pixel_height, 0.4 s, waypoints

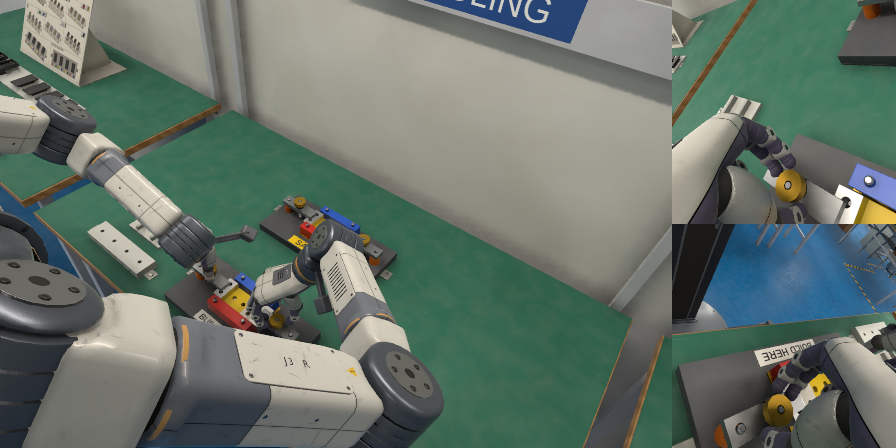R -82 755 497, -1 100 0, -100 -1 -3, 32, tips 15 23 124, 24 70 125, 6 71 125, -10 40 66, -21 39 60. L -237 757 620, 0 100 0, 29 0 -96, 33, tips 15 -23 125, 23 -71 126, 6 -71 126, -10 -40 66, -21 -39 60. Base. Camera 832, 3 70 71, 100 -4 0

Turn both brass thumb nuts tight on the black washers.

R276318077500506500491t500505500i500496500m500496500r500500500l500500500 L208267076500506500489t500495500i500505500m500506500r500500500l500500499 B500500500
